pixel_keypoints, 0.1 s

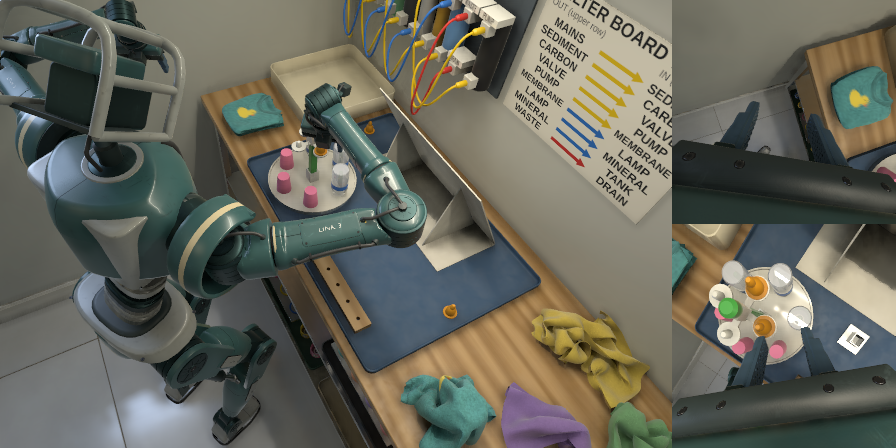R -14 -195 1154, 6 25 97, 96 24 -12, 41. L -494 -423 1264, -5 20 98, 100 5 4, 59. Base. Camera 1877, 6 -60 -80

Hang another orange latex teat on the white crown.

R504370487493399489519411485 L300226500333266500300263500 B500500500
